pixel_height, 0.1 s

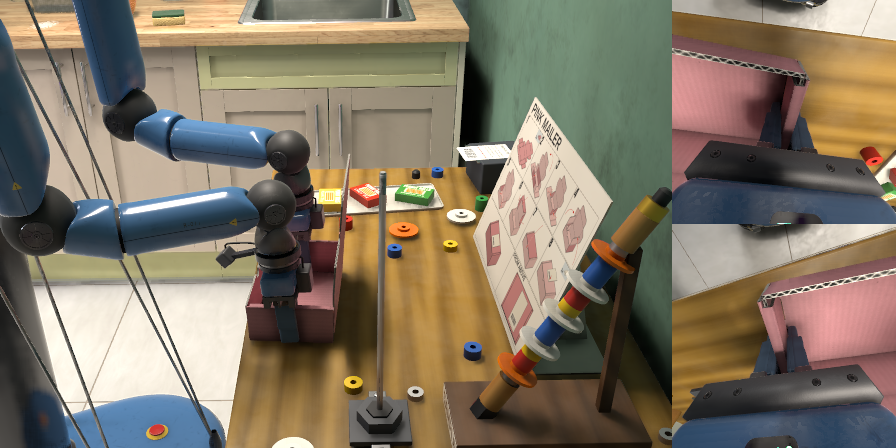R -85 733 1001, 9 100 -3, 8 2 100, 14. L -70 735 1211, 9 100 1, 8 -1 100, 13. Base. Camera 753, -1 48 88, 100 2 0

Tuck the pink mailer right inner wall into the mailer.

R289329020500500500512 L305263017500501500513 B500500500
